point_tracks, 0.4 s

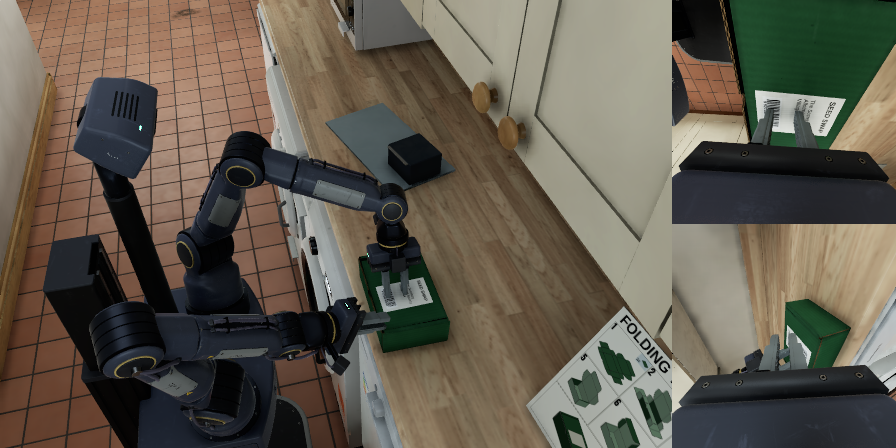R 92 199 1249, 84 -2 55, -32 80 51, 12. L 136 150 1387, 10 87 49, 98 -17 11, 28. Base. Camera 1164, -5 -72 -69
0: (330.9, 327.0, 1.183)
1: (383.0, 314.6, 1.240)
2: (377.4, 325.8, 1.257)
10: (392.1, 244.1, 1.329)
11: (405.1, 287.2, 1.390)
12: (384.6, 291.0, 1.385)
base: (0.000, 0.000, 0.000)

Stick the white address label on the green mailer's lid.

0: (331.1, 327.1, 1.183)
1: (383.1, 314.7, 1.240)
2: (377.5, 326.0, 1.257)
10: (375.9, 217.5, 1.349)
11: (397.9, 261.9, 1.399)
12: (368.9, 269.5, 1.389)
